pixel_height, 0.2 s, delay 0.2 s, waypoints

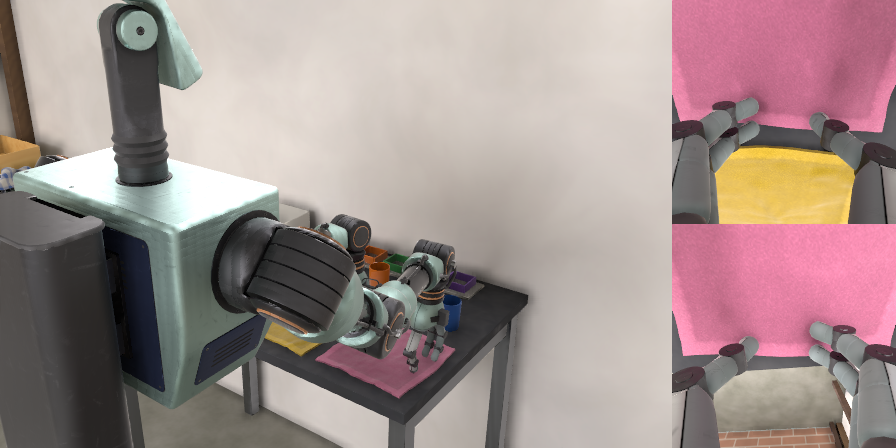R 175 812 1223, -4 100 3, 63 0 78, 45, tips 0 -32 145, 12 31 147, -12 31 147. L 34 810 1337, 4 100 -4, -62 0 -78, 45, tips 0 32 146, 12 -30 146, -12 -30 146. Base. Camera 844, 0 38 92, 100 1 0

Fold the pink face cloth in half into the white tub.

R422363020501500500501t500500500i500500500m500500500 L353334021500500500501t500500500i500500500m500500500 B500500500
